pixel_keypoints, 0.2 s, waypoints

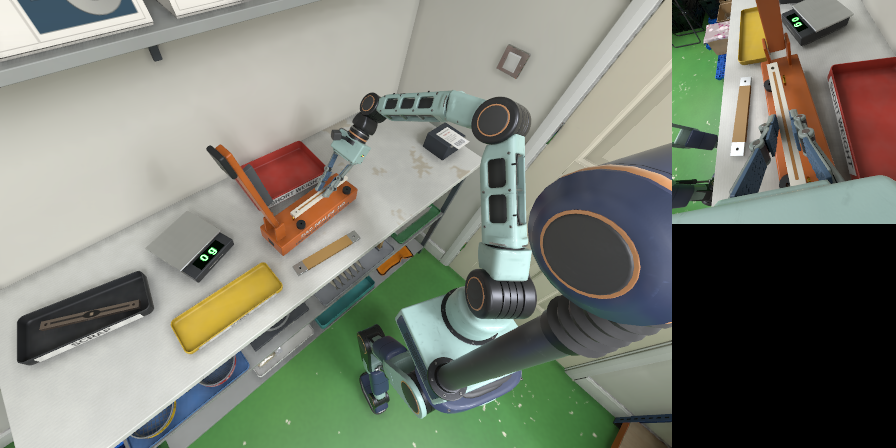R -36 -113 969, -53 77 36, -71 -63 31, 21. Base. Camera 873, 6 -56 -82

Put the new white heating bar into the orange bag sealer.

R505396510488447511482439508 B500500500
